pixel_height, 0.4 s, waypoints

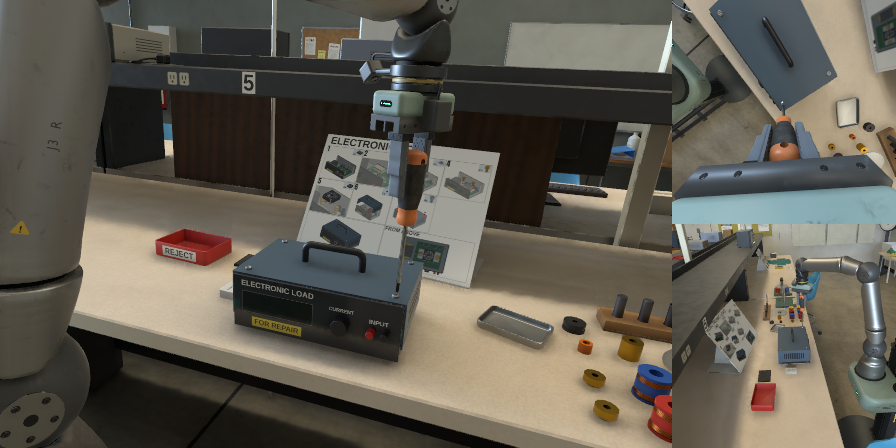R 102 125 579, 1 100 1, 73 -1 68, 32. Base. Camera 388, 2 30 95, 100 -6 0

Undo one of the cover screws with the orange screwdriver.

R408185263501609501490 B500500500
